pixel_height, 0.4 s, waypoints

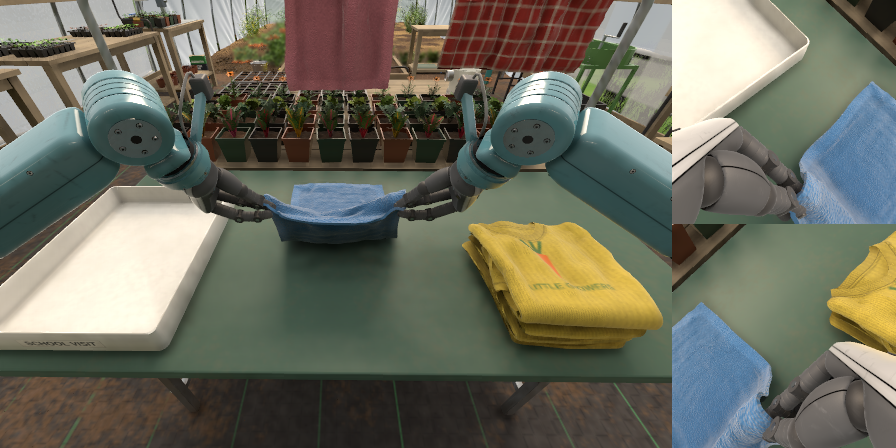R 114 282 381, -77 58 27, 64 70 32, 0, tips 15 41 125, 22 52 126, 4 48 124. L -117 280 375, 77 58 27, 64 -70 -32, 0, tips 16 -41 126, 22 -54 127, 3 -45 124. Base. Head 0 40. Camera 448, 0 64 77, 100 0 0

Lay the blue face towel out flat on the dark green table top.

R406291062465500500500t504533483i496475488m501491495 L263294062464500500501t504461481i497524487m502509494 B500500500
